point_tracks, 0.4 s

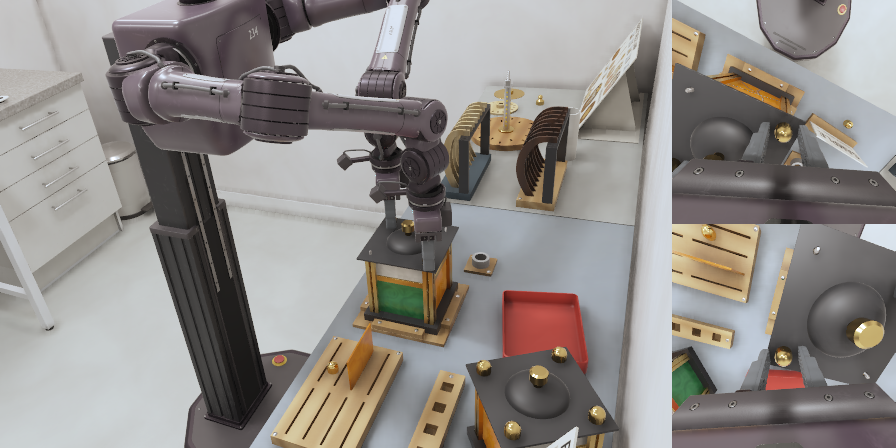R 176 64 1180, 11 84 53, 6 -54 84, 36. L 118 -15 1319, 11 84 53, 7 -54 84, 36. Base. Camera 882, -11 -84 -53
0: (425.1, 202.6, 1.116)
1: (428.0, 265.1, 1.156)
2: (426.1, 248.0, 1.203)
10: (386.3, 166.2, 1.255)
11: (389.9, 209.4, 1.342)
12: (390.1, 223.1, 1.295)
base: (0.000, 0.000, 0.000)

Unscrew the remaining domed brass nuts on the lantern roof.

0: (425.6, 202.8, 1.116)
1: (427.7, 260.0, 1.170)
2: (427.0, 253.1, 1.189)
10: (386.8, 166.3, 1.255)
11: (390.4, 213.8, 1.327)
12: (390.5, 218.7, 1.310)
